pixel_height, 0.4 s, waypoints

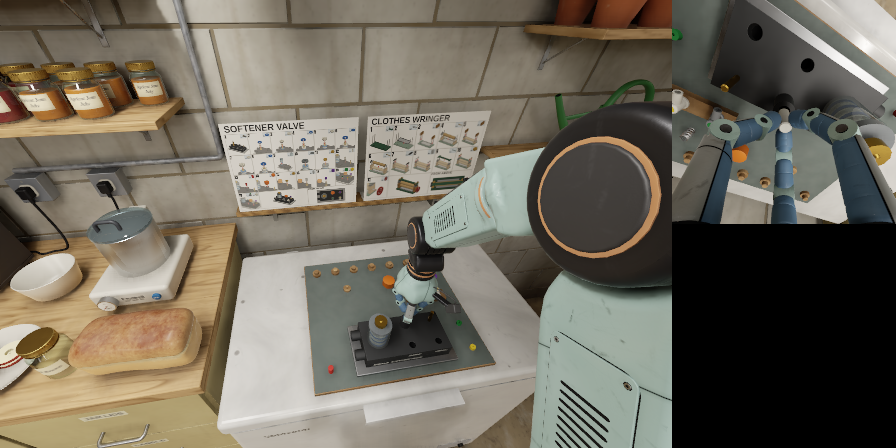R 180 582 375, 0 100 0, -99 0 -15, 9, tips 0 -12 146, 12 7 146, -10 6 147. Base. Camera 704, 0 63 78, 100 0 0

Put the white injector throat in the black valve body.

R407311115500501500491t500504498i495498498m505497497 B500500500
